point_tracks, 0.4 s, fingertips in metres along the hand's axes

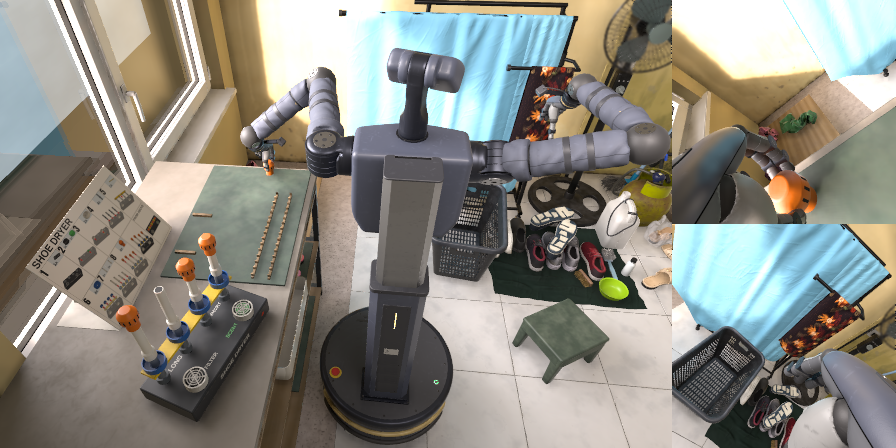R 691 -318 1483, 1 72 70, 11 -69 71, 96, tips 15 -12 123, 21 106 124, 4 106 125, -13 107 122, -28 104 102. L -262 -232 1767, 2 71 70, -11 70 -71, 34, tips 15 -23 124, 24 -72 125, 6 -72 125, -10 -40 59, -21 -41 54. Base. Camera 1113, -1 -72 -70
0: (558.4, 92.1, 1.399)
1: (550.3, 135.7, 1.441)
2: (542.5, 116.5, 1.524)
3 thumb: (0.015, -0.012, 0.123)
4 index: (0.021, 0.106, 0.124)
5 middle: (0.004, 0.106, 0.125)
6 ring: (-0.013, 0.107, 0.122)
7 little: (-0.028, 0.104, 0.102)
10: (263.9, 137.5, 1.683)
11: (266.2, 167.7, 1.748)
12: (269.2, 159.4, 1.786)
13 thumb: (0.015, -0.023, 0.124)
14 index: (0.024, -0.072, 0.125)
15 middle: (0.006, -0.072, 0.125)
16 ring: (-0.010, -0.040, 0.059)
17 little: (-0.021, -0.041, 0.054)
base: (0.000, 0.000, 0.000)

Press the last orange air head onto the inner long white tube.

10: (257.7, 126.5, 1.625)
11: (260.9, 157.1, 1.695)
12: (263.0, 150.9, 1.723)
13 thumb: (0.017, -0.043, 0.119)
14 index: (0.023, -0.063, 0.124)
15 middle: (0.006, -0.061, 0.122)
16 ring: (-0.010, -0.041, 0.057)
17 little: (-0.021, -0.042, 0.051)
